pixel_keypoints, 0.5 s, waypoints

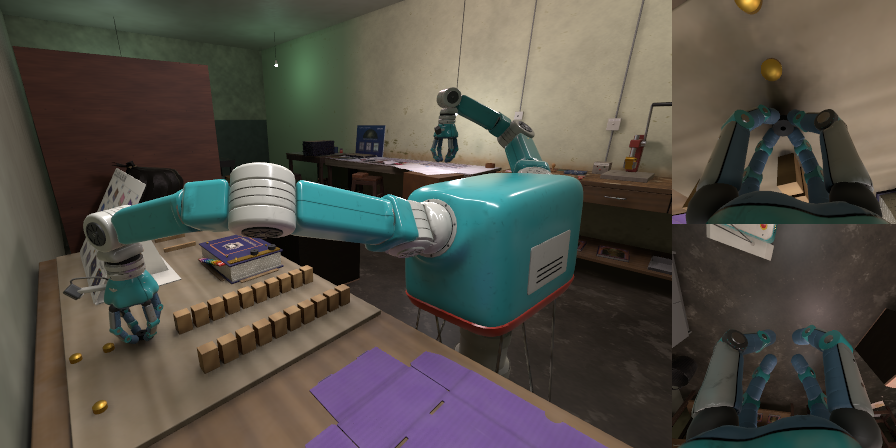R 406 -245 1210, 2 95 30, -15 -30 94, 28, tips 0 -21 123, 21 0 123, 0 21 124, -21 0 123. L -375 209 621, 2 95 31, -90 -12 42, 16, tips 0 14 123, 15 0 123, 0 -15 123, -14 0 123. Base. Camera 410, -1 -95 -30

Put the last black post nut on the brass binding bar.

R609352500610403496602401504t500500500i500500500m500499500r500500500 L310533539317615525327616547t500490496i487500493m500514493r515500493 B500500500
